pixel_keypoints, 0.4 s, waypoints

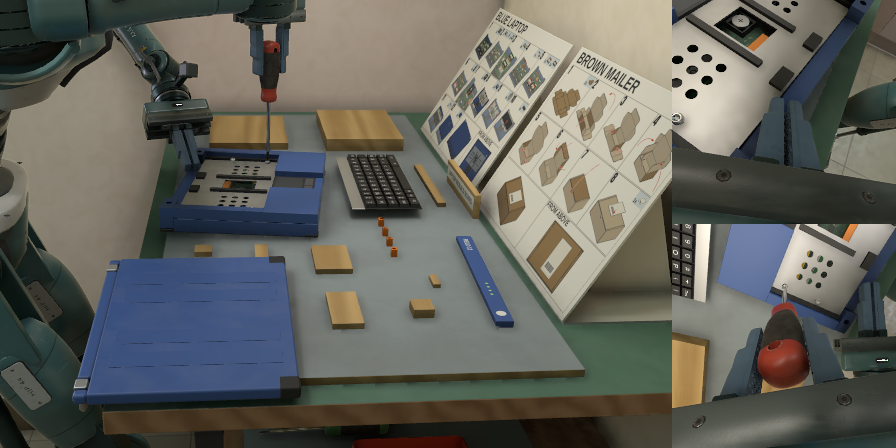R -111 -262 1451, -4 93 37, -82 18 -54, 33. L -244 -104 1466, 32 81 -49, -91 13 -39, 3. Base. Camera 506, 3 -93 -37

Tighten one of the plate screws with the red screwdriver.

R433155502433260504432267499 L338330502347413502362409503 B500500500
